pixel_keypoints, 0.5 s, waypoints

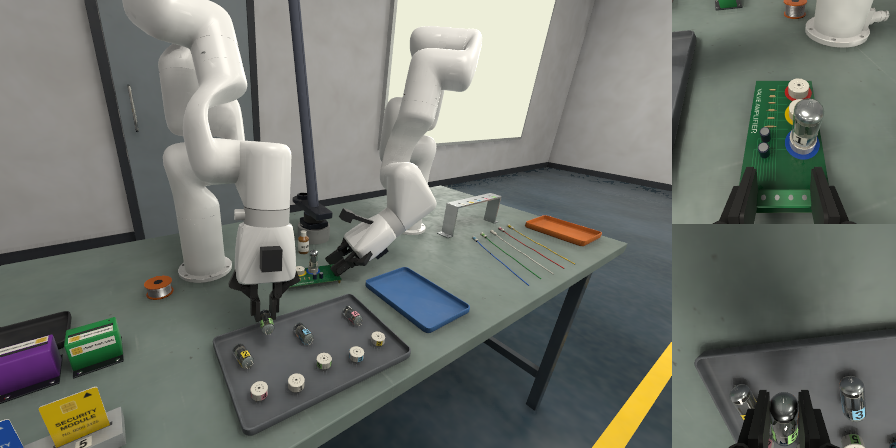R -127 144 579, -6 98 20, 93 -2 38, 21. L 6 94 803, -80 59 -2, -30 -38 88, 39. Camera 433, 4 -92 -38

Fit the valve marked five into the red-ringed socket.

R433515500429580601439582578 L540512500499548495504562505
